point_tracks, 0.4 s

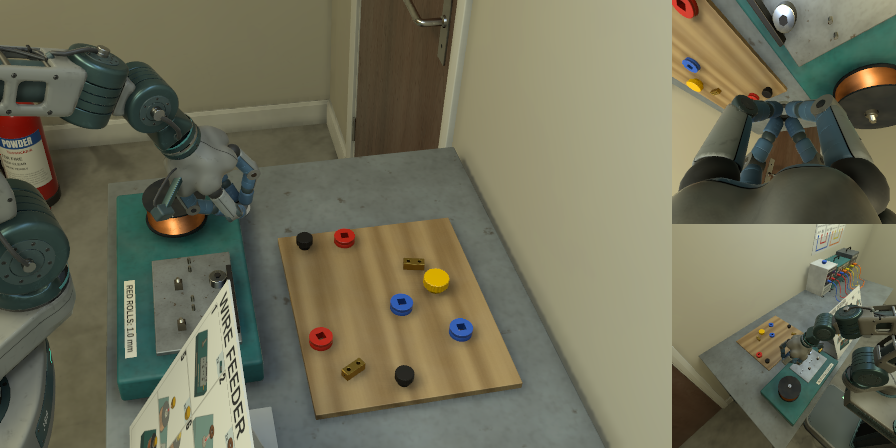R -153 -34 1238, 34 48 81, -38 -72 58, 12, tips 0 -15 157, 16 0 157, 0 15 157, -15 0 157. Base. Camera 959, 2 -74 -67
0: (195.4, 157.5, 1.140)
1: (236.5, 208.1, 1.228)
2: (230.2, 193.3, 1.247)
3: (0.000, -0.015, 0.157)
4: (0.016, 0.000, 0.157)
5: (0.000, 0.015, 0.157)
6: (-0.015, 0.000, 0.157)
base: (0.000, 0.000, 0.000)

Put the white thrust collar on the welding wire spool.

0: (185.0, 130.5, 1.157)
1: (209.7, 190.2, 1.244)
2: (204.1, 182.5, 1.256)
3: (0.000, 0.003, 0.147)
4: (-0.011, 0.000, 0.140)
5: (0.000, -0.012, 0.140)
6: (0.012, 0.000, 0.140)
